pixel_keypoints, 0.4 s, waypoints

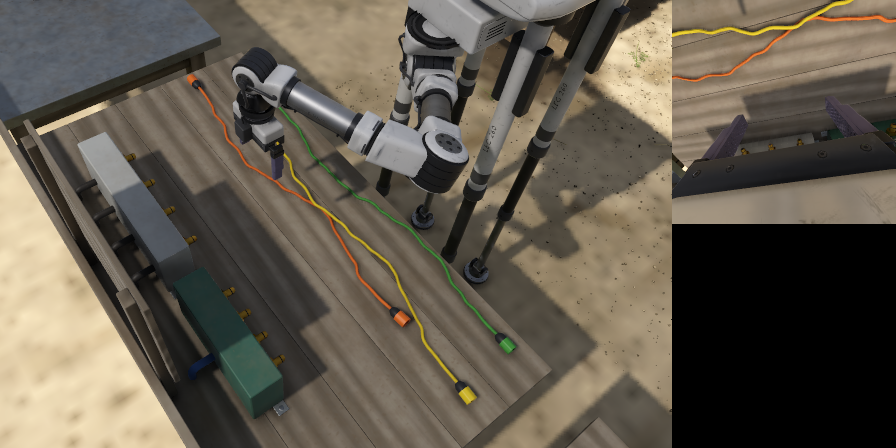R -157 -143 1221, -6 57 82, 62 67 -42, 110. Base. Camera 1133, 6 -57 -82

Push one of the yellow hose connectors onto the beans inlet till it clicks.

R419313529412363515436385543
